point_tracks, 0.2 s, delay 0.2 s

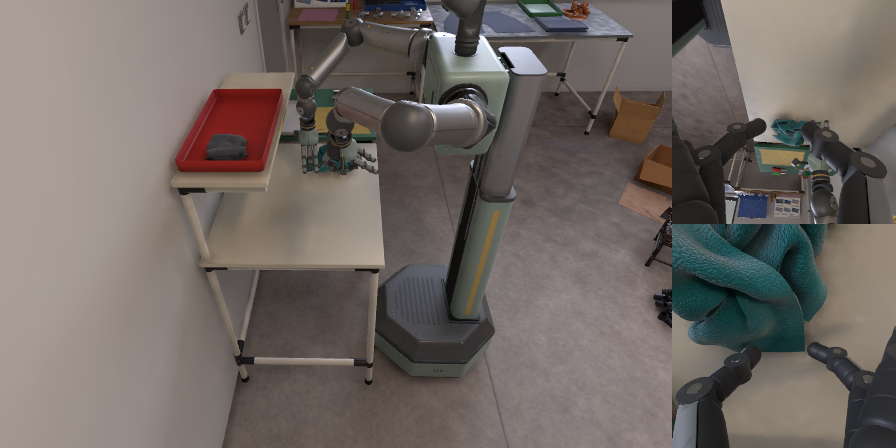R -106 -270 1778, 2 71 70, 6 70 -71, 44, tips 0 -32 145, 23 100 131, 0 30 146, -23 102 129. L 21 -178 1354, 4 39 92, -100 0 5, 34, tips 0 26 145, 23 -103 129, 0 -25 146, -23 -95 135. Base. Camera 1039, -2 -74 -67
0: (307.4, 132.0, 1.693)
1: (309.1, 152.5, 1.801)
2: (309.4, 161.8, 1.755)
3: (0.000, -0.032, 0.145)
4: (0.023, 0.100, 0.131)
5: (0.000, 0.030, 0.146)
6: (-0.023, 0.102, 0.129)
10: (340.6, 144.6, 1.244)
11: (333.2, 166.1, 1.355)
12: (350.4, 166.1, 1.353)
13: (0.000, 0.026, 0.145)
14: (0.023, -0.103, 0.129)
15: (0.000, -0.025, 0.146)
16: (-0.023, -0.095, 0.135)
base: (0.000, 0.000, 0.000)

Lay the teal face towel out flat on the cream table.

0: (308.5, 138.8, 1.712)
1: (309.5, 158.7, 1.819)
2: (309.7, 168.2, 1.773)
3: (0.000, -0.033, 0.145)
4: (0.023, 0.103, 0.129)
5: (0.000, 0.031, 0.146)
6: (-0.023, 0.103, 0.129)
10: (340.6, 144.6, 1.244)
11: (333.1, 166.1, 1.355)
12: (350.5, 166.1, 1.353)
13: (0.000, 0.027, 0.145)
14: (0.023, -0.102, 0.130)
16: (-0.023, -0.099, 0.132)
